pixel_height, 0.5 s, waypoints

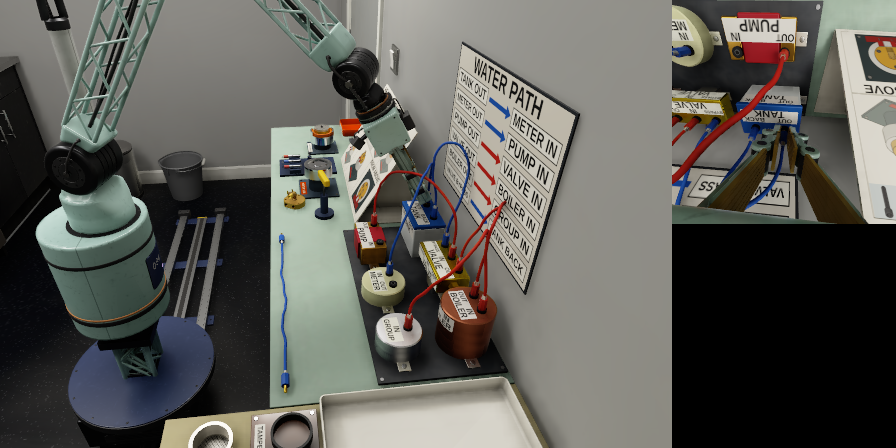R 212 561 999, 50 86 0, -1 0 100, 13. Camera 701, 0 55 84, 100 0 0

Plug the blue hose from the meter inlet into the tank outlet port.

R420197123500500501487
